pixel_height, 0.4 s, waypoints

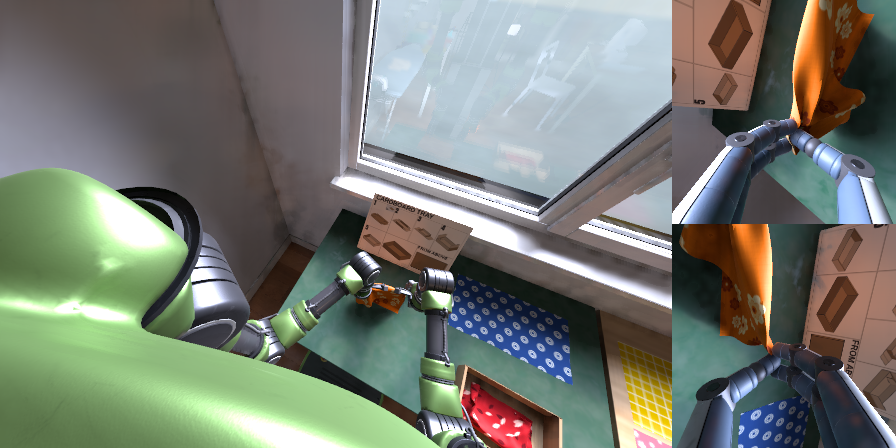R 282 847 275, 5 86 50, 18 -50 84, 0, tips 0 -13 142, 12 -4 144, -12 -9 142. L 107 846 313, 16 86 48, -18 51 -84, 0, tips 0 16 142, 12 5 144, -12 3 143. Base. Camera 1010, 0 83 56, 100 0 0

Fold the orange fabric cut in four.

R412285167502520499500t500520490i500482489m500488493 L367268167502520500500t500478489i500516490m500516491 B500500500
